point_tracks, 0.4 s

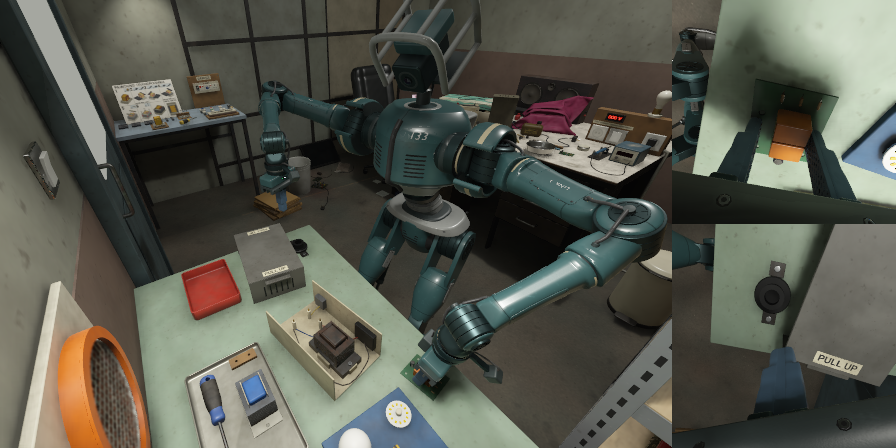R -170 -55 985, 3 83 56, -54 48 -69, 0. L 194 320 670, -15 70 70, -73 40 -55, 42. Base. Camera 662, -3 -83 -56
0: (276.6, 170.8, 0.918)
1: (283.8, 204.2, 0.992)
2: (279.6, 207.0, 0.979)
10: (446.7, 347.5, 0.586)
11: (416.2, 380.3, 0.653)
12: (432.4, 361.2, 0.688)
base: (0.000, 0.000, 0.000)

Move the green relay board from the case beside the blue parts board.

0: (276.5, 170.9, 0.918)
1: (283.8, 204.3, 0.992)
2: (279.6, 207.1, 0.978)
10: (449.6, 344.7, 0.578)
11: (418.4, 378.4, 0.644)
12: (434.8, 359.0, 0.679)
